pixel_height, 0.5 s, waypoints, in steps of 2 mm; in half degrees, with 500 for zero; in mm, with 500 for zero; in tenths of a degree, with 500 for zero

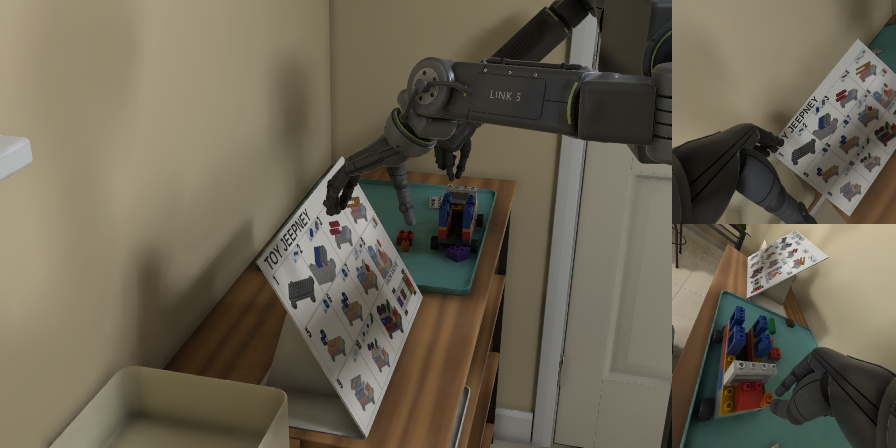R 243 677 1742, 0 100 1, -80 1 -59, 0, tips 13 30 104, 14 47 106, 5 37 62, -9 34 56, -18 33 50. L 44 451 1037, 0 100 0, 88 0 -48, 81, tips 13 10 103, 18 -89 104, 3 -90 105, -11 -90 102, -24 -88 86. Base. Camera 1570, 0 41 91, 100 1 0

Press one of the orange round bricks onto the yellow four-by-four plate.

R453181439500500501500t500502500i500500500m500499500r501500500l501500500 L373210559 B500500500
